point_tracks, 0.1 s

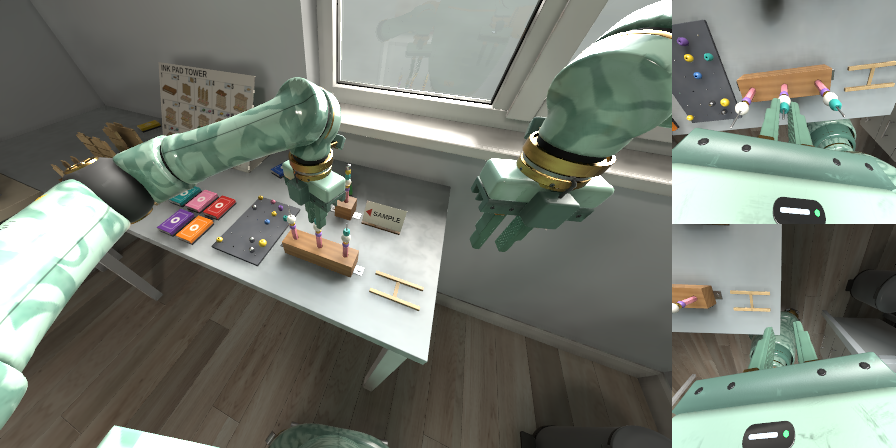R 230 24 332, -1 67 74, 99 11 -9, 26. L -39 -10 463, 0 66 75, 73 51 -46, 13. Base. Camera 476, 0 -67 -74
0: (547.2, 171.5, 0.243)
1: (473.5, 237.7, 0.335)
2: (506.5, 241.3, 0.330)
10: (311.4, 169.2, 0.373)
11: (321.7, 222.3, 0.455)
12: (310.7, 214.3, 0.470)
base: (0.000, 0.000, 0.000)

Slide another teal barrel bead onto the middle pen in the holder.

0: (547.3, 171.5, 0.243)
1: (473.6, 237.7, 0.335)
2: (506.6, 241.3, 0.330)
10: (311.7, 169.2, 0.373)
11: (321.2, 221.7, 0.456)
12: (311.5, 214.7, 0.469)
